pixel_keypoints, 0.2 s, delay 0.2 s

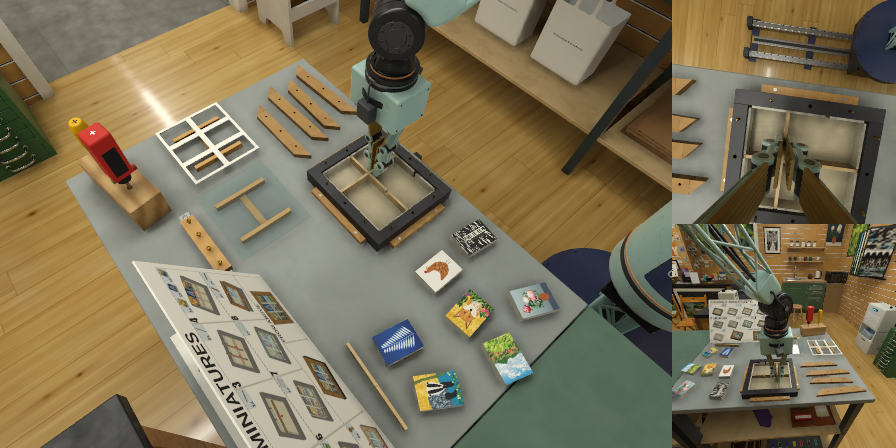R 91 -131 920, -1 51 86, 63 67 -39, 4. Base. Camera 1583, 1 -51 -86

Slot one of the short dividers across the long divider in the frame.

R546351501535401504546418498
